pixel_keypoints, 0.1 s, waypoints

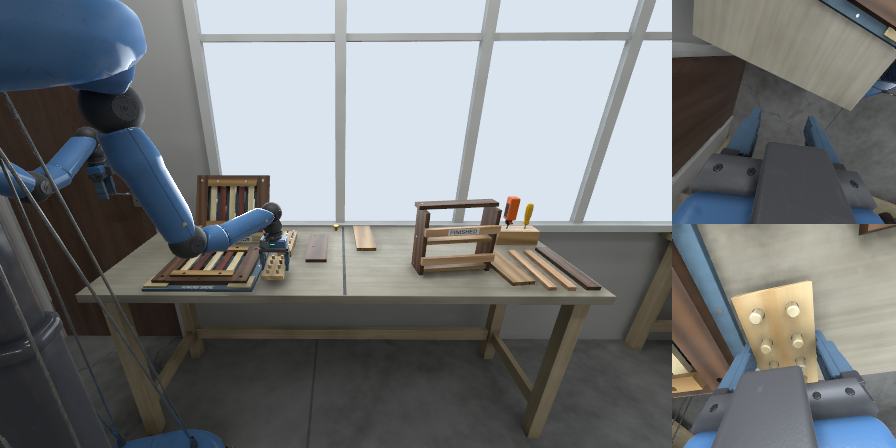R -234 165 1183, -1 93 38, 100 1 0, 79. L -923 -123 1234, 0 90 44, 23 42 -88, 63. Base. Camera 648, 0 -92 -38

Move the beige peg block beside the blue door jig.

R437531509428572509451571509 L263410500268459500277448500 B500500500
